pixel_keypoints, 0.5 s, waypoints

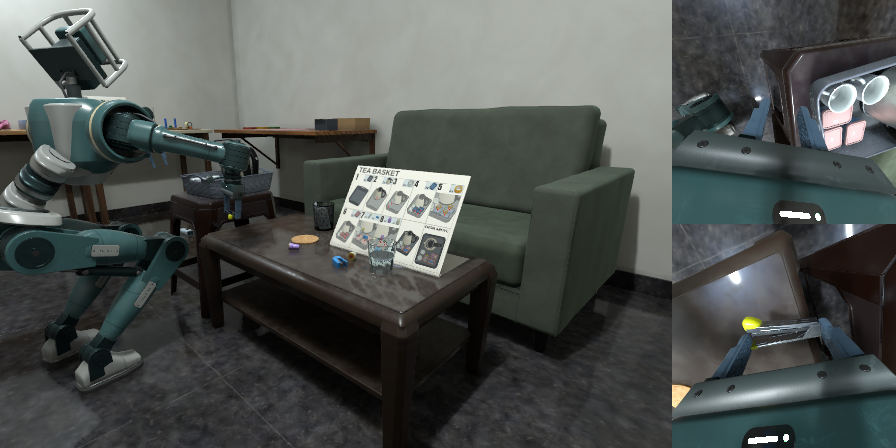R -411 -44 1490, -7 97 25, -62 -24 74, 92. L -771 -263 1642, 13 90 42, 89 -30 35, 39. Base. Camera 817, -1 -96 -26

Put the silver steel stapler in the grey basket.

R372410471359458485368441489 L320370488343401467336408492
